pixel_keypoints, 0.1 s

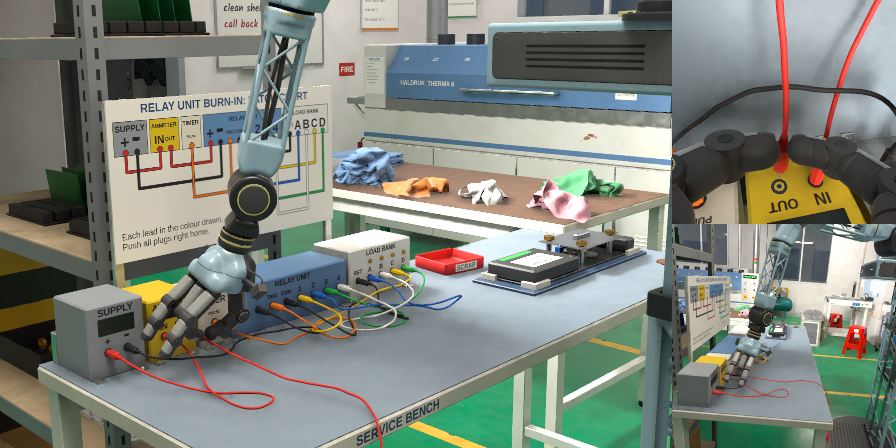R -235 201 1571, -33 91 24, -69 -7 -72, 4, tips 0 -15 158, 30 94 177, 0 12 162, -30 94 177. Base. Camera 571, -1 -98 -21

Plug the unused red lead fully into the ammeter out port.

R388577500372667499363667501t500507496i500500500m500491495r500500500 B500500500
